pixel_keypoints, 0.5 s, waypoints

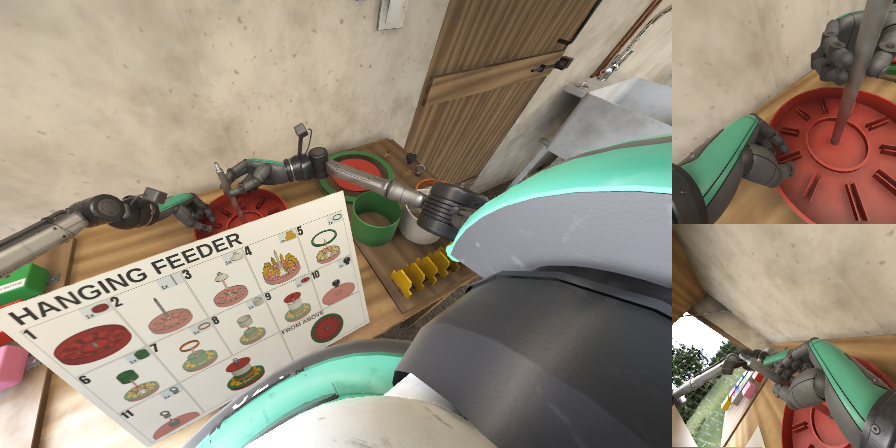R -240 -79 515, -57 68 -45, -82 -46 35, 9, tips 16 35 124, 24 59 125, 6 60 125, -10 43 56, -22 42 51. L -337 -2 603, 39 55 74, 4 79 -61, 5, tips 15 -32 124, 15 -61 125, 6 -44 75, -10 -40 66, -22 -39 60. Base. Head -31 50. Camera 517, 3 -60 -80

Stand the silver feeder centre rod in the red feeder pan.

R439395525411443527399433534t499492500i500507500m500508500r500499501l501500500 L332454501372505496375490505t500500500i500499500m500500499r500500500l500500500 B500500500
